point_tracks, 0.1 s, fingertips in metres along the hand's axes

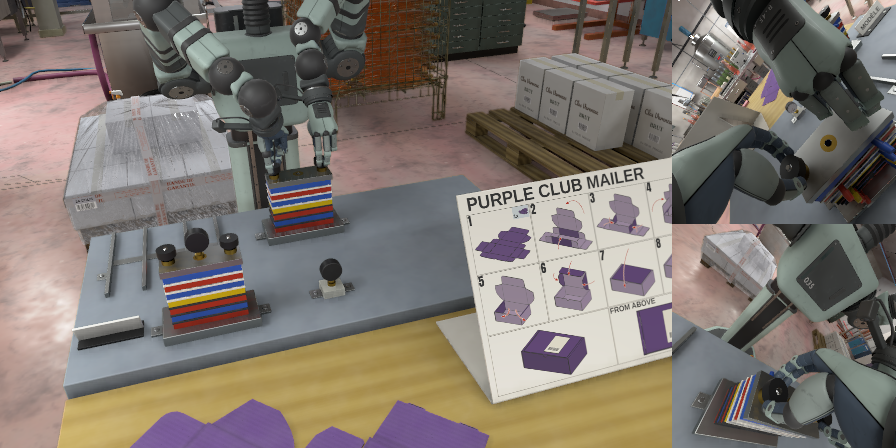R -135 -124 1201, 5 87 49, 12 -49 86, 26, tips 12 20 104, 20 58 105, 5 59 105, -9 34 54. L -34 -143 1224, 4 87 49, -26 -47 85, 27, tips 13 -19 104, 20 -58 105, 6 -59 105, -8 -34 55. Base. Camera 648, -4 -87 -49
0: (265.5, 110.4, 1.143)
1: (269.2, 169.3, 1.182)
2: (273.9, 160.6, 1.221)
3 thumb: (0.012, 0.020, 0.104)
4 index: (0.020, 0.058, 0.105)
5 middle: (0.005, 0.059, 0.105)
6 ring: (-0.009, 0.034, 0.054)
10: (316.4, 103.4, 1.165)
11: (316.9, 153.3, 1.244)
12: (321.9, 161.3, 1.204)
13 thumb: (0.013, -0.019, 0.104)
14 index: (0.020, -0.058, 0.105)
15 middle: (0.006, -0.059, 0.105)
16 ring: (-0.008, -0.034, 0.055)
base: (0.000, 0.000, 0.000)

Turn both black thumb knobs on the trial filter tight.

0: (265.6, 110.1, 1.142)
1: (266.7, 167.2, 1.190)
2: (276.2, 162.1, 1.212)
3 thumb: (0.014, 0.034, 0.100)
4 index: (0.019, 0.049, 0.103)
5 middle: (0.005, 0.052, 0.102)
6 ring: (-0.009, 0.034, 0.052)
10: (316.3, 103.7, 1.164)
11: (320.1, 154.5, 1.238)
12: (318.5, 160.4, 1.210)
13 thumb: (0.014, -0.027, 0.103)
14 index: (0.020, -0.056, 0.105)
15 middle: (0.006, -0.056, 0.104)
16 ring: (-0.008, -0.034, 0.052)
